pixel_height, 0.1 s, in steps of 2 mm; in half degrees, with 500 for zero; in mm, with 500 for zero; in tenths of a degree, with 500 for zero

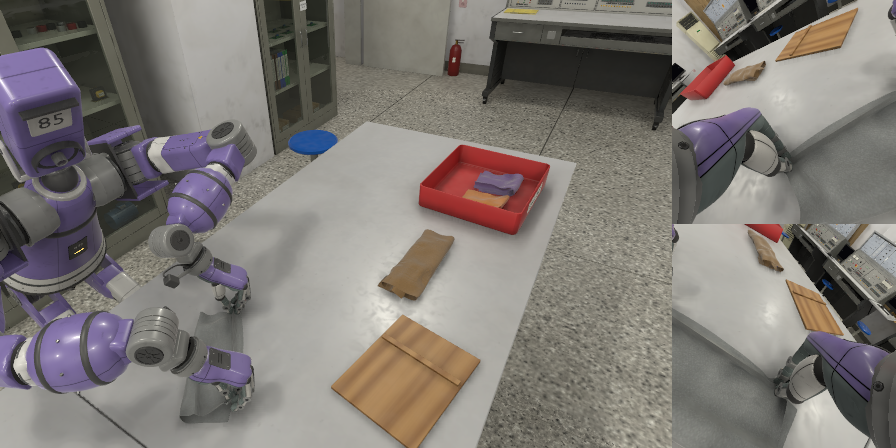R -220 724 469, -8 100 -2, 98 8 19, 0, tips 15 38 125, 22 50 125, 4 48 125, -13 47 121. L -263 724 683, -8 100 -2, -98 -8 -19, 0, tips 13 -40 125, 17 -54 126, 5 -51 126, -12 -47 121. Base. Camera 1543, -2 59 81, 100 4 0

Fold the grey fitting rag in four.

R231390414500500499500t503528487i497483492m500493496r500500500 L231305414500500499500t505470487i503518492m500508496r500500500 B500500500
